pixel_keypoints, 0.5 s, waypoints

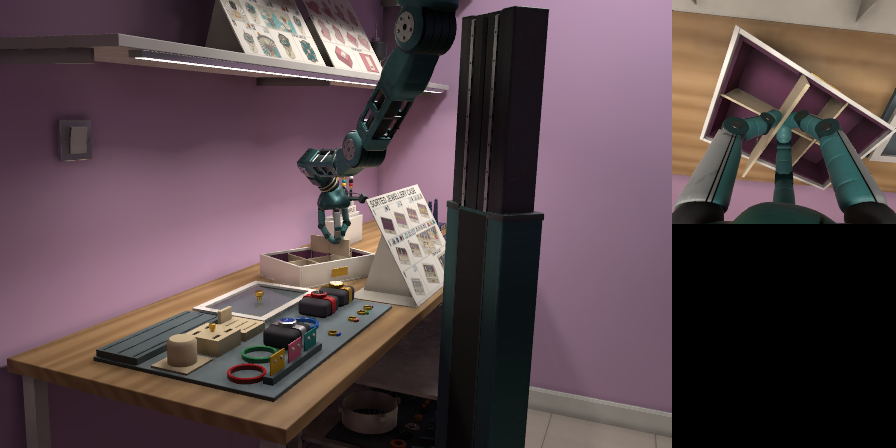R 0 45 1917, 6 98 17, -76 16 -63, 0, tips 0 -12 153, 6 3 151, -6 3 151. Base. Camera 489, 2 -98 -17

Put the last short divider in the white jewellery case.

R496465502503523504495526501t500519490i481489486m517491488 B500500500
